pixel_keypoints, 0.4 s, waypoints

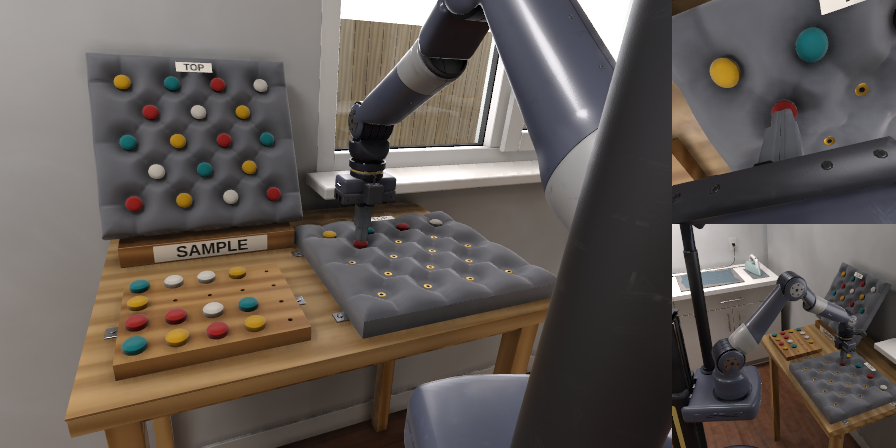R 51 19 832, -6 93 37, 93 -9 37, 0. Base. Camera 359, 5 -93 -37

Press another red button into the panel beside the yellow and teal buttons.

R529431503518517501530515504 B500500500
